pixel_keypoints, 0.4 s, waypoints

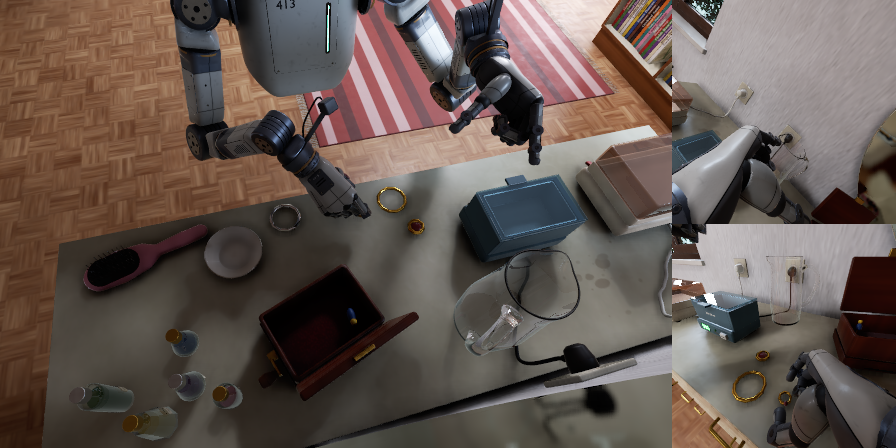R 49 -53 763, 50 17 85, 47 77 -43, 24, tips 17 20 106, 17 74 107, 6 44 75, -10 40 67, -22 39 60. L 231 -119 541, -46 87 -19, -88 -43 20, 72, tips 15 12 123, 15 -106 124, 6 -44 75, -10 -40 67, -21 -39 60. Camera 682, 4 -47 -88

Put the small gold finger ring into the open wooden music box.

R497451520521463515530484518t501500500i500500500m500500500r500500500l500501500 L688279500628359499686394501t500500500i500500500m500501500r500500500l501500501
